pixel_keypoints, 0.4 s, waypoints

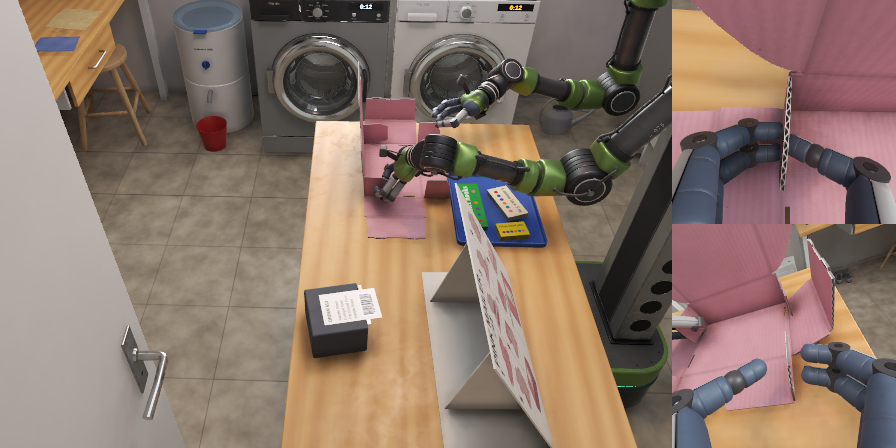R 272 -279 1668, -87 42 27, 2 -51 86, 30, tips 0 -24 130, 12 23 130, -12 23 131. L 107 -82 1536, -57 55 60, 9 -69 72, 0, tips 0 7 128, 12 -8 129, -12 -8 130. Base. Camera 1025, 0 -72 -69

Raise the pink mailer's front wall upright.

R630331513591367511589355515t500500499i500500500m500501500 L570410503541450503541457503t500494497i500507497m500509493 B500500500
